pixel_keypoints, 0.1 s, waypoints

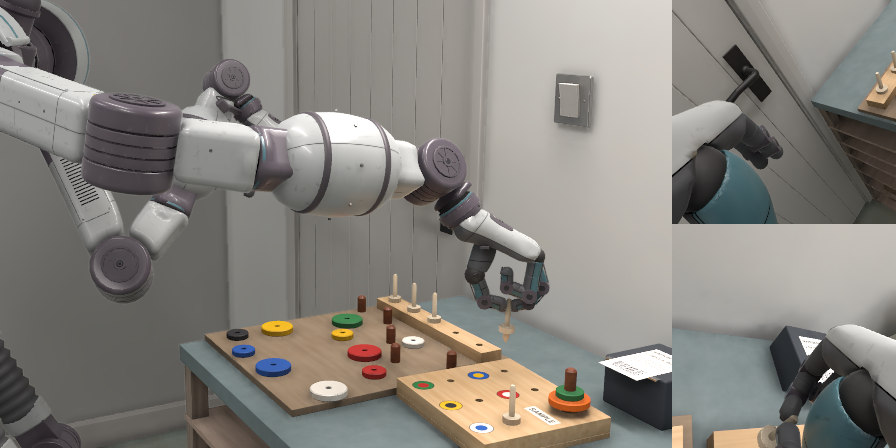R 264 136 1422, 3 98 21, 99 0 -16, 0, tips 24 45 132, 28 69 135, 9 55 79. L -110 -73 1958, 0 97 22, -100 1 -2, 119, tips 21 13 152, 30 -130 154, 6 -130 154. Base. Camera 571, 0 -97 -22

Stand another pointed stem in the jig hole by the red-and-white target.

R698544453687662454700663454t501504498i501496498m500500500 L446362500414447500480446500 B500500500
